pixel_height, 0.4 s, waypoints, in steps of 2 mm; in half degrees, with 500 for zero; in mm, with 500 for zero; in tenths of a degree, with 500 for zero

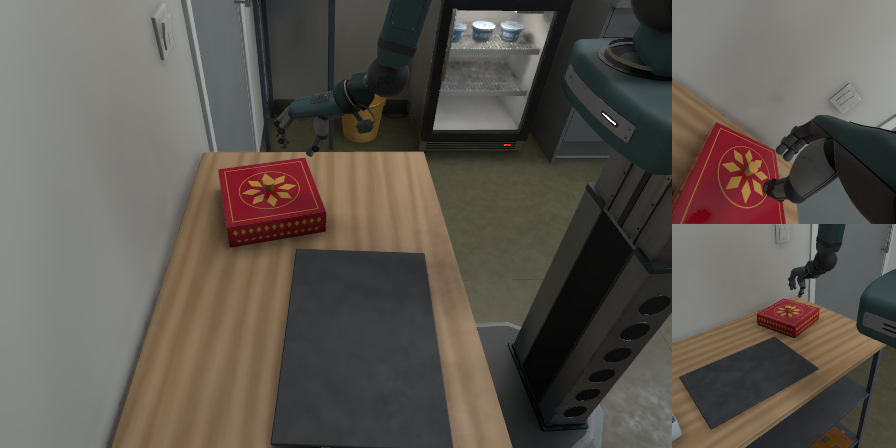R -69 541 834, -28 96 8, -94 -29 17, 38, tips 15 21 125, 24 74 125, 7 74 125. Base. Camera 1564, 1 67 74, 100 -2 0

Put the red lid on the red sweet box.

R298145512500500500499t500500499i501499500m500500500 B500500500
